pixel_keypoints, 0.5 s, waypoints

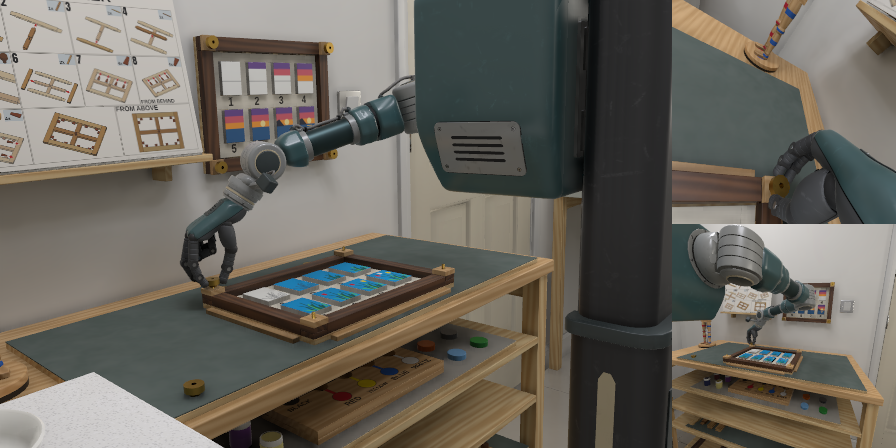R -215 94 1087, 4 98 19, -94 10 -34, 18, tips 14 30 124, 24 63 125, 6 64 125, -10 41 58, -21 40 53. Base. Camera 357, -4 -98 -19

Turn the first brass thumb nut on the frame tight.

R372477499383579489371577509t504518495i498491498m500492497r500502498l500501499 B500500500
